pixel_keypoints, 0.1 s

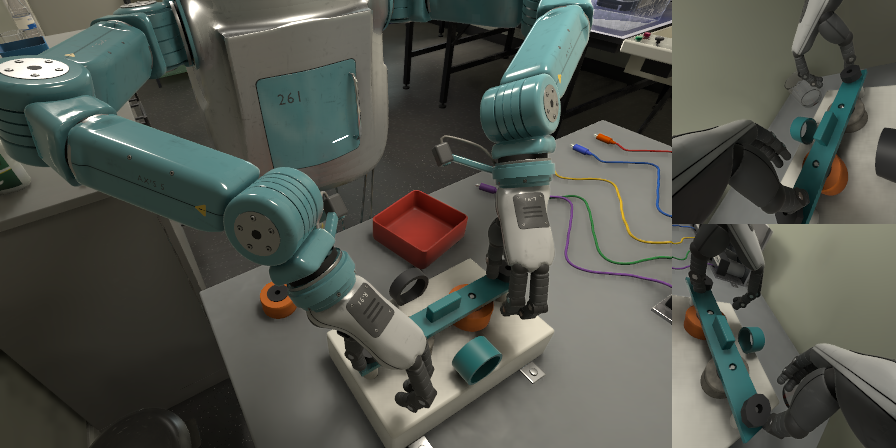R 53 165 422, 6 75 66, 82 35 -46, 43, tips 13 16 124, 21 75 126, 4 74 125. L 216 84 495, 7 74 66, -6 -66 75, 44, tips 17 -15 125, 22 -74 125, 4 -74 125. Base. Camera 523, -6 -75 -66

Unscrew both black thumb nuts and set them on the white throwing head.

R576606524545686516592725522t503504500i500500500m500499500 L718498483679577482700633488t497494499i500499500m500500500 B500500500
